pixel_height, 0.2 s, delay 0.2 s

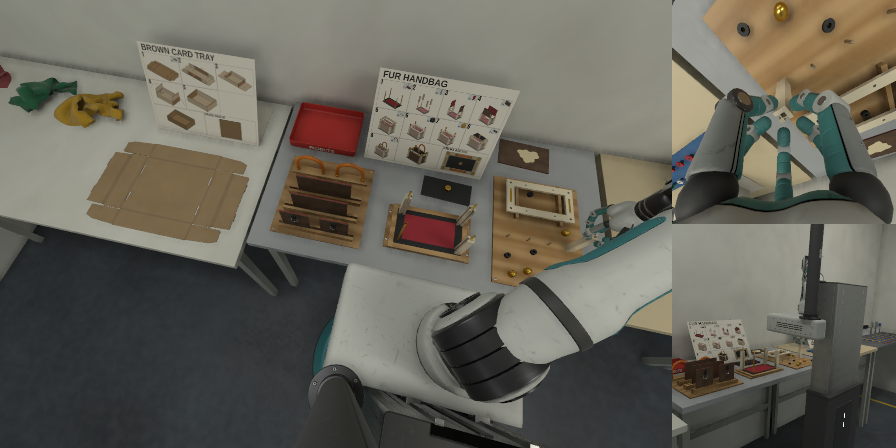R 747 818 315, 0 100 0, 21 0 98, 34, tips 0 -25 147, 23 -8 147, 14 20 147, -15 20 146, -24 -8 146. Base. Camera 938, 0 92 39, 100 0 0

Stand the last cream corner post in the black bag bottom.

R593236103501500499501t500500500i501500500m500500500r500501500l500500500
